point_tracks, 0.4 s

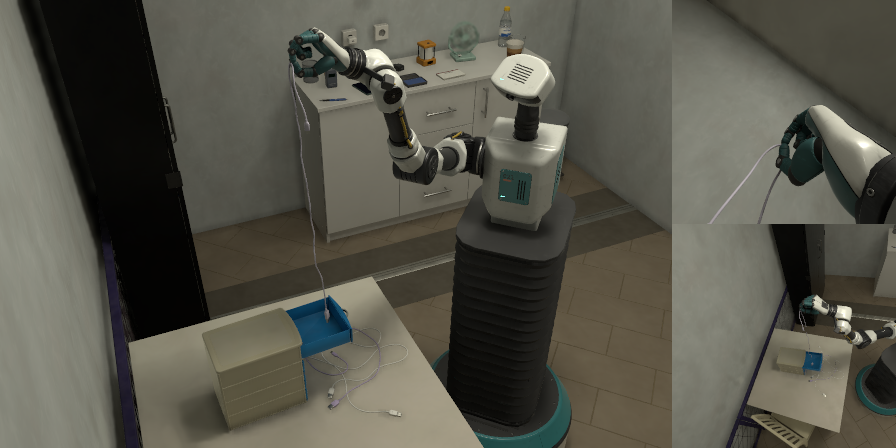R -96 -320 1323, -86 45 -25, -21 -74 -64, 0, tips 18 41 106, 19 54 108, 7 44 67, -10 42 60, -21 40 54. Camera 1415, -5 -82 -57
0: (338.4, 40.1, 1.353)
1: (288.3, 67.5, 1.330)
2: (285.7, 58.6, 1.317)
3: (0.018, 0.041, 0.106)
4: (0.019, 0.054, 0.108)
5: (0.007, 0.044, 0.067)
6: (-0.010, 0.042, 0.060)
7: (-0.021, 0.040, 0.054)

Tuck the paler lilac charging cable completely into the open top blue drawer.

0: (338.3, 40.1, 1.353)
1: (288.2, 67.6, 1.330)
2: (285.7, 58.6, 1.317)
3: (0.018, 0.042, 0.105)
4: (0.019, 0.052, 0.107)
6: (-0.011, 0.042, 0.060)
7: (-0.021, 0.040, 0.055)
